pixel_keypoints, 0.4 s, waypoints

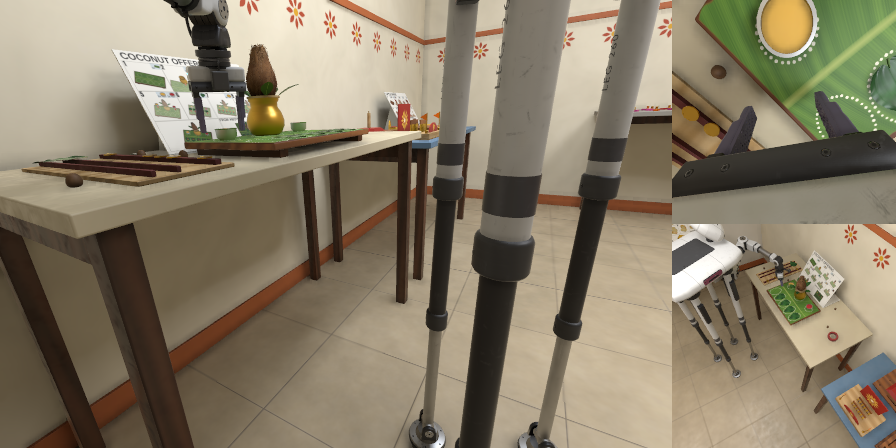R -257 -223 725, -2 89 45, 87 -20 45, 74. Base. Camera 866, -5 -94 -33

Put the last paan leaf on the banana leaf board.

R292276460288369485330365425 B500500500
